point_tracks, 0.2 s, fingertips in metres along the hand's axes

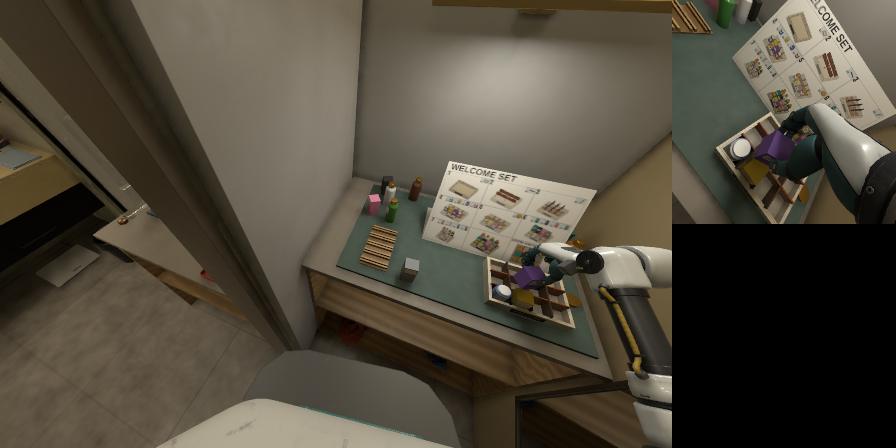R 548 133 618, 4 68 73, -1 -73 68, 39, tips 15 18 125, 23 72 125, 6 71 126, -10 42 56, -22 42 51. Base. Camera 717, 0 -66 -75
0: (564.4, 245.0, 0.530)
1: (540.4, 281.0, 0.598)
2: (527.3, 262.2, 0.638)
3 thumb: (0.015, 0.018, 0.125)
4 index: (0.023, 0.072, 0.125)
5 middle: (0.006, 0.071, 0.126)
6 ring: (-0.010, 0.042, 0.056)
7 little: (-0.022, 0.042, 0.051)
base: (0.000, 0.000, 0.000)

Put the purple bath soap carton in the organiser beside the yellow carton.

0: (588.6, 257.7, 0.515)
1: (555.7, 290.1, 0.589)
2: (549.1, 275.5, 0.618)
3 thumb: (0.015, 0.027, 0.123)
4 index: (0.023, 0.067, 0.125)
5 middle: (0.006, 0.067, 0.124)
7 little: (-0.022, 0.041, 0.051)
